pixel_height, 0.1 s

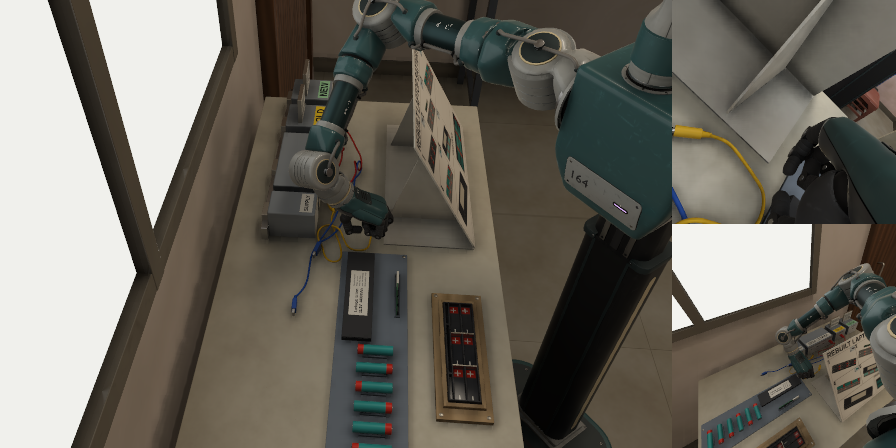R 69 968 929, 1 100 0, 99 -1 11, 7, tips 17 31 106, 18 63 108, 6 43 74, -10 40 66, -22 40 59. Base. Camera 1012, 0 71 70, 100 -1 0

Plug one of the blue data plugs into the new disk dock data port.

R366231050500500500501t500500500i499500500m500500500r500500500l500500500 B500500500
